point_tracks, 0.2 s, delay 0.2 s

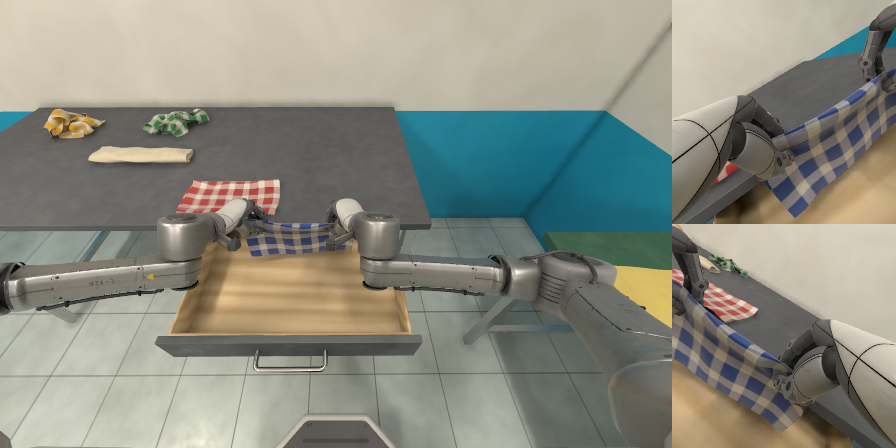R -5 12 723, -24 43 87, -20 -90 39, 1, tips 18 47 131, 25 63 135, 7 64 135, -11 62 131. L -204 13 722, 24 43 87, -19 90 -40, 0, tips 18 -48 131, 24 -64 135, 7 -63 135, -11 -59 130. Base. Head 0 48. Camera 1388, 0 -67 -75
0: (345.1, 205.6, 0.619)
1: (333.7, 230.8, 0.719)
2: (332.3, 223.9, 0.727)
3: (0.018, 0.047, 0.131)
4: (0.025, 0.063, 0.135)
5: (0.007, 0.064, 0.135)
6: (-0.011, 0.062, 0.131)
10: (233.5, 206.1, 0.617)
11: (257.8, 231.3, 0.718)
12: (260.0, 224.5, 0.726)
13: (0.018, -0.048, 0.131)
14: (0.024, -0.064, 0.135)
15: (0.007, -0.063, 0.135)
16: (-0.011, -0.059, 0.130)
base: (0.000, 0.000, 0.000)
head: (0.001, 0.838)

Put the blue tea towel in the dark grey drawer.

0: (344.7, 216.9, 0.647)
1: (333.8, 241.5, 0.745)
2: (332.4, 235.0, 0.753)
3: (0.019, 0.062, 0.124)
4: (0.023, 0.049, 0.130)
5: (0.007, 0.058, 0.132)
6: (-0.011, 0.061, 0.130)
10: (237.6, 217.7, 0.646)
11: (260.2, 242.0, 0.744)
12: (262.4, 235.5, 0.752)
13: (0.019, -0.063, 0.125)
14: (0.022, -0.049, 0.130)
15: (0.006, -0.056, 0.132)
head: (-0.001, 0.837)
